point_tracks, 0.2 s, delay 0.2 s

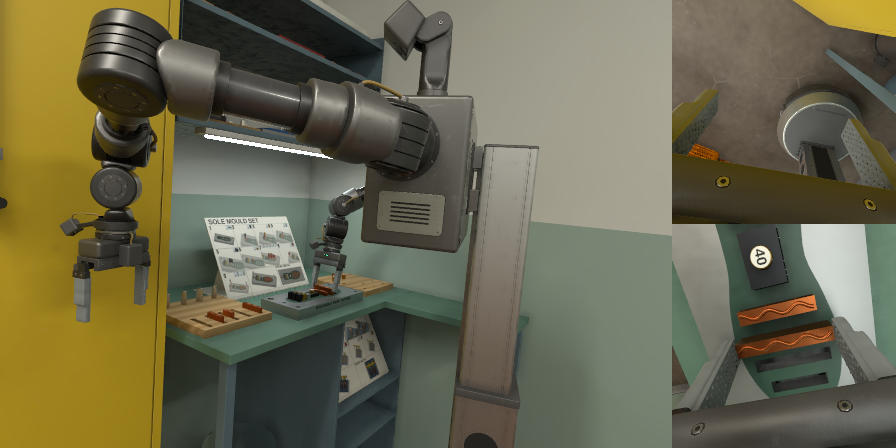R -41 217 1500, -20 98 -9, -80 -11 58, 81. L -392 144 754, -8 99 9, 33 -6 94, 110. Base. Camera 409, 8 -99 -9
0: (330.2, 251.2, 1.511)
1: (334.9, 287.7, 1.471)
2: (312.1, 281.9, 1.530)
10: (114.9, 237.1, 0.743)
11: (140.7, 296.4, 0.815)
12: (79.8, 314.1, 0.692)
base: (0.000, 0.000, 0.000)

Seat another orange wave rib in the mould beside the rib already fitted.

0: (330.4, 253.1, 1.511)
1: (333.9, 289.3, 1.474)
2: (313.3, 284.1, 1.528)
